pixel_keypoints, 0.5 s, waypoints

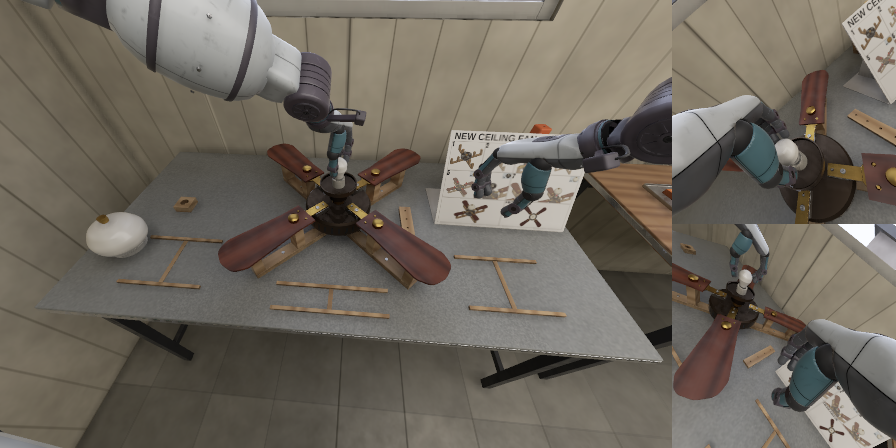R 340 -53 511, 0 66 76, -38 -70 61, 43, tips 21 26 153, 34 90 154, 9 90 155. L 6 -166 659, 0 67 74, -30 71 -64, 54, tips 22 -21 154, 34 -95 155, 9 -95 154. Base. Camera 621, 0 -67 -75

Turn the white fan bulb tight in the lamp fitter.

R692386499671477495646447503t501499500i500500500m500500500 L503344499513419504493399496i500500500m500499500 B500500500
